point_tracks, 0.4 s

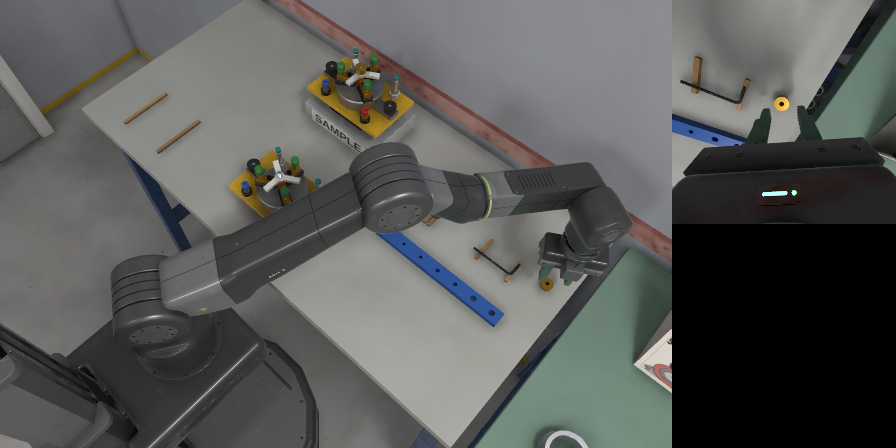R 430 102 1098, 2 50 87, 97 19 -13, 38. Base. Camera 1068, -1 -49 -87
0: (576.7, 247.1, 0.994)
1: (539.7, 272.3, 1.102)
2: (569.9, 278.3, 1.094)
base: (0.000, 0.000, 0.000)

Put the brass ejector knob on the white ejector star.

0: (571.1, 252.1, 1.012)
1: (535.0, 275.9, 1.120)
2: (564.6, 281.9, 1.113)
